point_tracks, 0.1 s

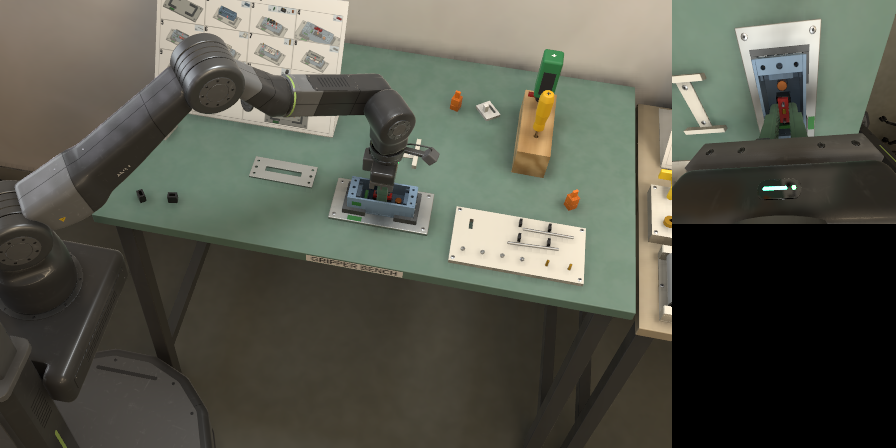R 97 -65 1773, -2 60 80, -20 78 -59, 13. Base. Camera 1432, 2 -60 -80
0: (385.9, 153.6, 1.676)
1: (383.4, 185.7, 1.782)
2: (380.7, 198.1, 1.763)
base: (0.000, 0.000, 0.000)

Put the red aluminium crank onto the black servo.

0: (385.9, 153.6, 1.676)
1: (383.8, 183.9, 1.785)
2: (380.3, 199.9, 1.760)
